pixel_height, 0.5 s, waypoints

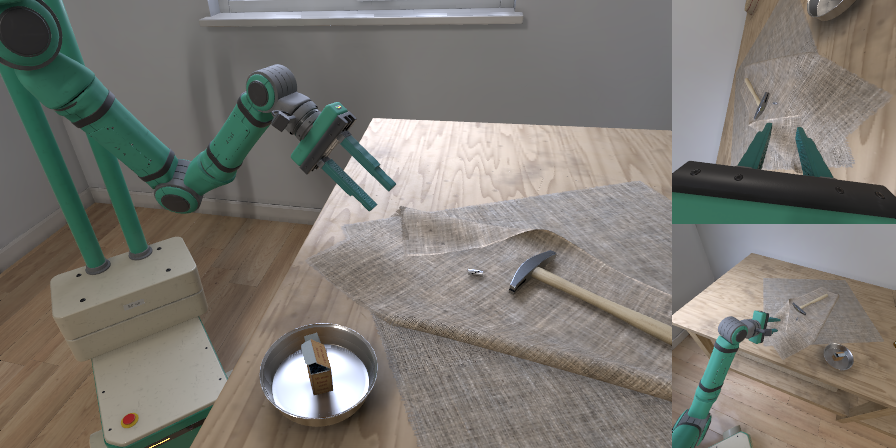R 50 418 725, 67 59 -46, -60 79 13, 44. Camera 519, -3 55 83, 100 6 0

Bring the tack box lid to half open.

R391195062513503478500
